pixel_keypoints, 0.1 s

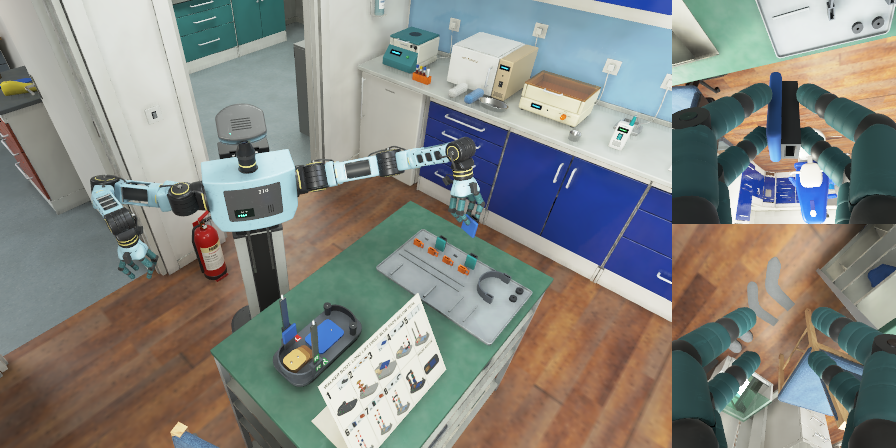R -637 155 1444, 1 74 67, 100 -1 0, 37, tips 19 -27 132, 19 27 131, -19 27 131, -19 -27 131. L 417 -20 1391, 20 91 35, 87 -33 36, 16, tips 19 16 131, 19 -16 131, -19 -17 131, -19 17 131. Base. Camera 1314, -1 -74 -67

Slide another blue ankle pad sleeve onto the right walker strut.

R295530500296569500316568500i500500500m500500500r500500500 L615438478624490478611496477t500500500i500500500m500519492r500481492 B500500500
